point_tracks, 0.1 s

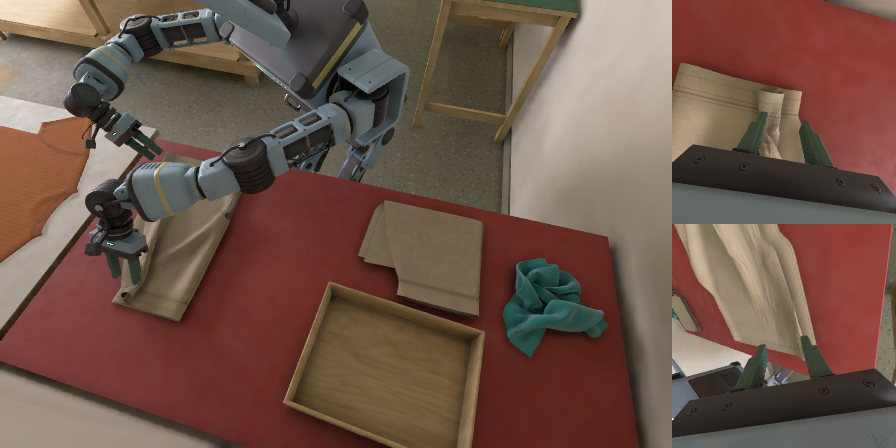R -543 -211 1036, 60 55 57, -75 15 64, 46. L -514 126 852, -13 87 48, -96 -23 16, 45. Base. Camera 833, 0 -53 -85
0: (113.8, 123.3, 0.967)
1: (157.6, 149.0, 1.015)
2: (148.4, 155.3, 1.057)
10: (116.5, 232.6, 0.794)
11: (113.8, 271.0, 0.858)
12: (136.8, 277.8, 0.847)
base: (0.000, 0.000, 0.000)

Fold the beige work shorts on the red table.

0: (106.5, 117.6, 0.950)
1: (151.2, 144.7, 1.003)
2: (140.7, 150.9, 1.043)
10: (115.0, 228.3, 0.786)
11: (108.6, 265.4, 0.850)
12: (133.6, 273.7, 0.843)
